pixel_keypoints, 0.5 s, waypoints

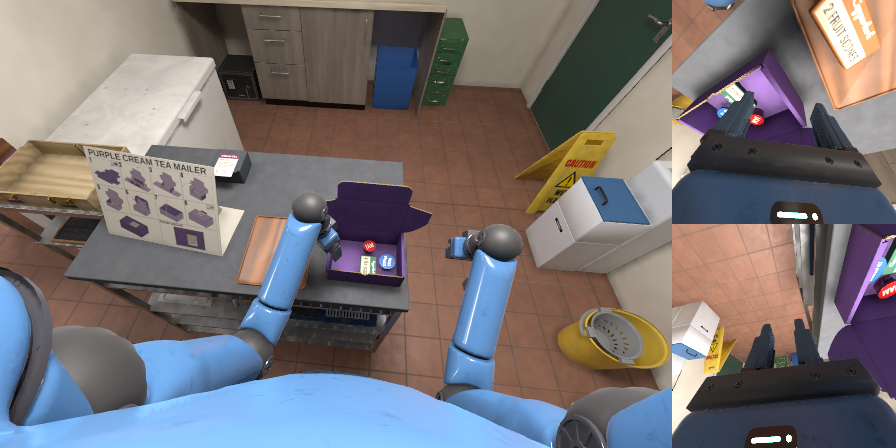R 329 81 769, 4 20 98, -99 -10 6, 30. L -28 63 808, 13 43 89, -68 -62 40, 80. Base. Camera 837, 0 -55 -84

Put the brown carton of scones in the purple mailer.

R638536500 L451516510442534494475541533 B500500500
